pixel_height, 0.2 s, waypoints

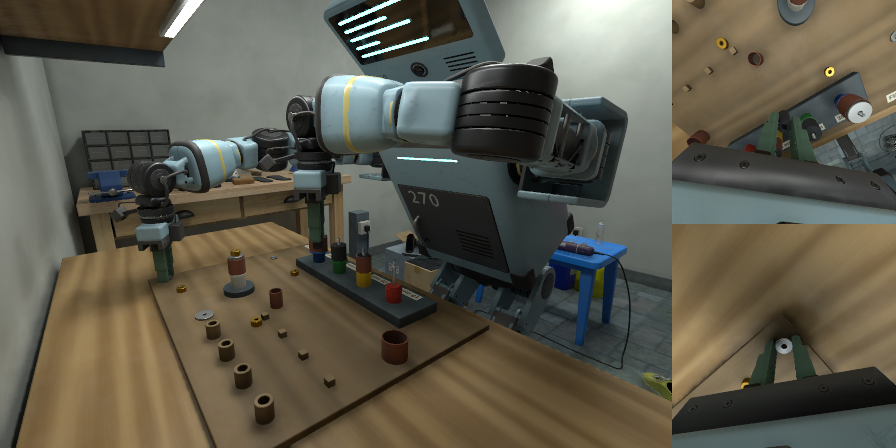R -379 285 694, -2 100 1, -13 -1 99, 23. L -40 178 614, -1 100 0, 18 0 98, 17. Base. Camera 308, -1 25 97, 100 3 0

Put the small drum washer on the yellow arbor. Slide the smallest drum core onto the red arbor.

R165273023500500500493 L341227147500500499494 B500500500
